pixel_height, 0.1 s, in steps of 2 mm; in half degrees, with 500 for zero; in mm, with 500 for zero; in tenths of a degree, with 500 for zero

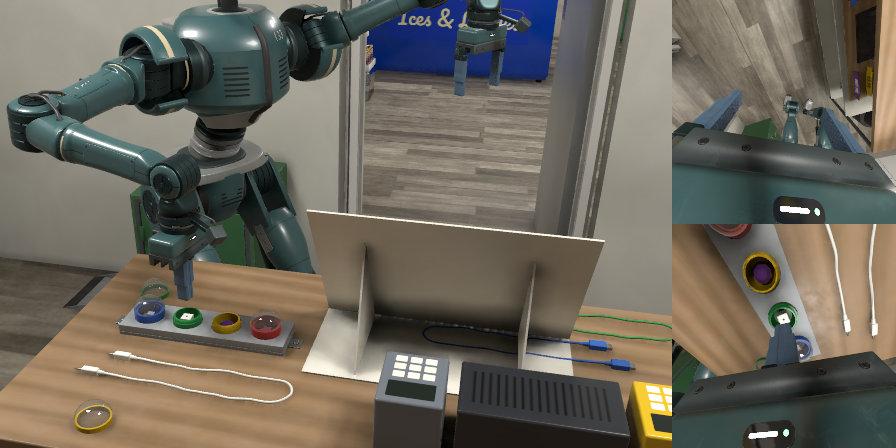R -248 634 1050, -1 100 0, -40 0 -92, 0. L 302 397 1506, 0 100 0, -73 0 -69, 110. Base. Camera 1492, 0 43 90, 100 -1 0

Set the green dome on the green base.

R183288430500500500500 L476084547 B500500500
